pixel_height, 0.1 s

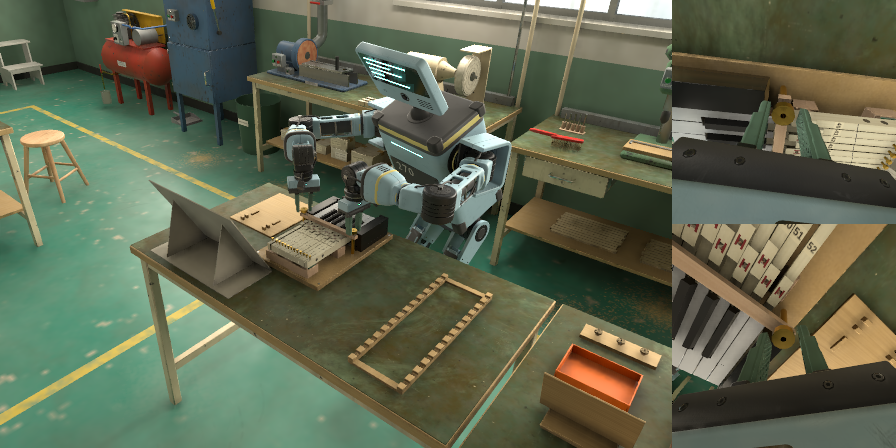R -104 913 1683, 0 100 0, -98 0 -20, 33. L 73 914 1536, 0 100 0, -72 0 -69, 33. Base. Camera 1032, 1 50 86, 100 -1 0

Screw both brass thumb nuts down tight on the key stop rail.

R303207119500440500500 L353228118500440500500 B500500500
